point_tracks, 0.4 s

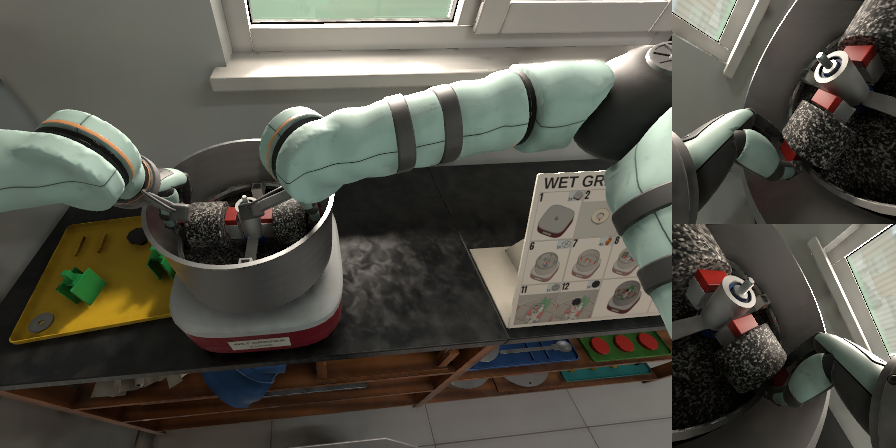R -35 -22 479, 14 64 76, -21 -73 65, 17, tips 13 18 104, 13 58 105, 5 37 62. L -247 -11 464, -16 66 74, -4 74 -67, 16, tips 13 -20 104, 12 -61 105, 6 -36 62. Base. Camera 561, 1 -66 -75
0: (296.1, 149.6, 0.388)
1: (315.6, 218.0, 0.467)
2: (312.1, 202.3, 0.491)
3: (0.013, 0.018, 0.104)
4: (0.013, 0.058, 0.105)
5: (0.005, 0.037, 0.062)
10: (159.1, 153.6, 0.376)
11: (175.7, 224.6, 0.452)
12: (184.5, 208.2, 0.476)
13: (0.013, -0.020, 0.104)
14: (0.012, -0.061, 0.105)
15: (0.006, -0.036, 0.062)
base: (0.000, 0.000, 0.000)

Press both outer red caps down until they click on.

0: (295.8, 147.2, 0.385)
1: (314.7, 213.3, 0.468)
2: (312.6, 203.7, 0.483)
3: (0.013, 0.021, 0.104)
4: (0.013, 0.054, 0.105)
5: (0.005, 0.037, 0.059)
10: (157.8, 151.4, 0.373)
11: (176.6, 219.6, 0.454)
12: (181.9, 210.0, 0.469)
13: (0.013, -0.022, 0.104)
14: (0.013, -0.056, 0.104)
15: (0.006, -0.036, 0.059)
